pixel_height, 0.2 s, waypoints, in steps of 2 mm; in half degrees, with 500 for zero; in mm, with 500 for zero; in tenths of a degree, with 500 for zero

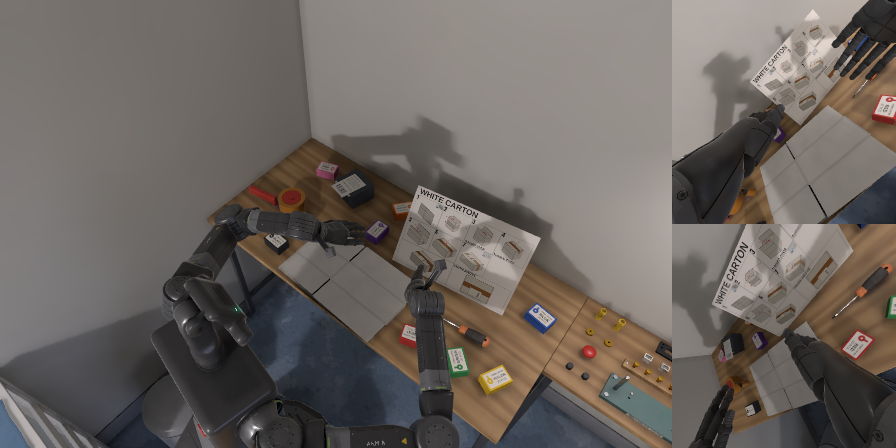R 127 1176 761, -66 24 71, 59 75 30, 28, tips 55 104 75, 27 141 101, 4 153 102, -17 145 98, -40 123 85. L -33 1194 841, 0 100 0, -79 0 -62, 28, tips 56 -104 74, 27 -141 100, 4 -153 102, -17 -145 97, -40 -122 87. Base. Camera 2273, -3 78 62, 100 3 0

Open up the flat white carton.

R391273541491506519500t500500500i500503496m500500500r500500500l500500500 L337251539t500500500i500498497m501500500r500501501l499498497 B500500500
